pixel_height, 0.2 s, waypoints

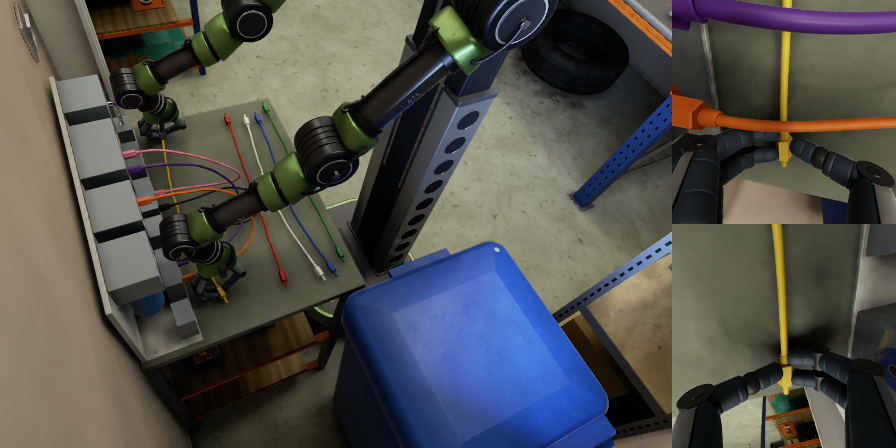R -358 1077 937, -16 97 17, -94 -10 -32, 4, tips 0 -9 125, 12 11 130, -12 13 131. L -135 1077 459, 2 97 -23, 86 10 50, 9, tips 0 14 129, 12 -12 131, -12 -12 131. Base. Camera 1084, 12 84 53, 99 -14 0

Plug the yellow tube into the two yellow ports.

R161130023499499503496t500514491i500485491m500484490 L220288022498501503491t500495498i500504498m500504498 B500500500
